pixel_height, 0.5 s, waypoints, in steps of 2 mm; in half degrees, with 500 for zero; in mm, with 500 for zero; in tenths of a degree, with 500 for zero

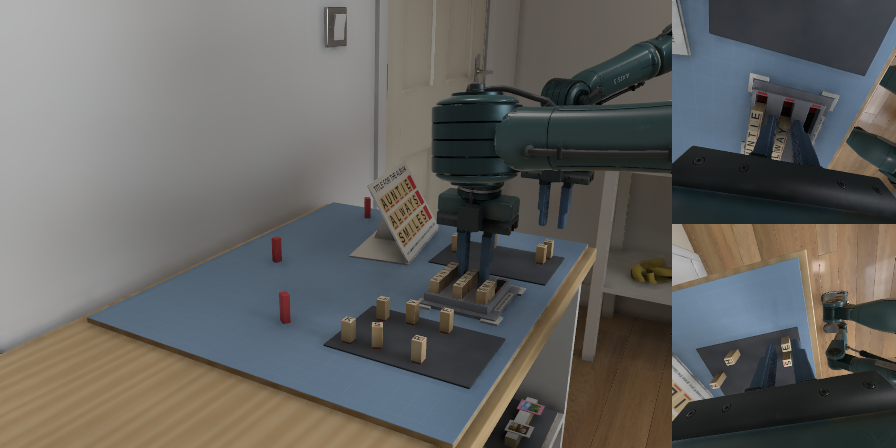R 373 342 1052, 0 100 0, 85 0 -52, 21. L 207 376 903, 0 100 0, 86 0 -51, 22. Base. Camera 1222, 0 31 95, 100 1 0

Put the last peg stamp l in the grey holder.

R552219440 L473256435500500500499 B500500500
